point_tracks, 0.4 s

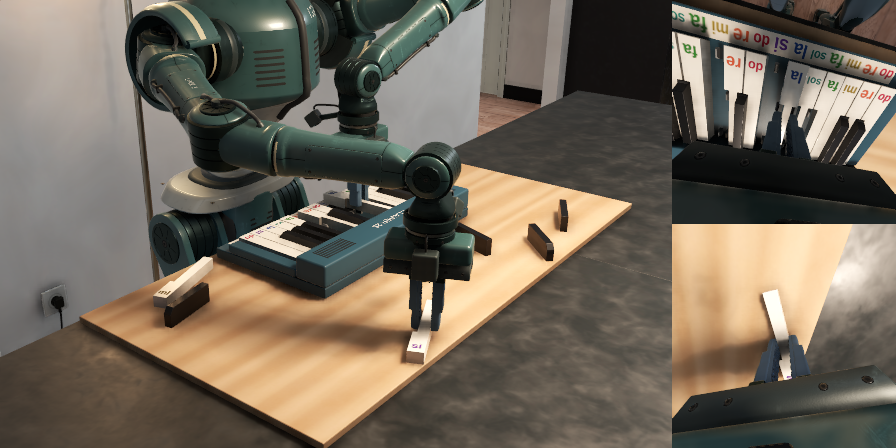R 120 127 1096, 0 92 38, 97 9 -22, 15. L 40 -46 1424, 2 92 38, 63 -31 71, 9. Base. Camera 587, -1 -92 -40
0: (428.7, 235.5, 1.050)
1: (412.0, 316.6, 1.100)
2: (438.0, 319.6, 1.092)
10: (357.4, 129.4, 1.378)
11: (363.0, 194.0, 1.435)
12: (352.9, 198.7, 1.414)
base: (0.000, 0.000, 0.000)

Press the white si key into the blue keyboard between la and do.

0: (429.0, 225.6, 1.045)
1: (417.8, 308.1, 1.093)
2: (432.8, 309.8, 1.089)
10: (357.5, 136.5, 1.383)
11: (361.5, 201.3, 1.436)
12: (354.5, 204.7, 1.422)
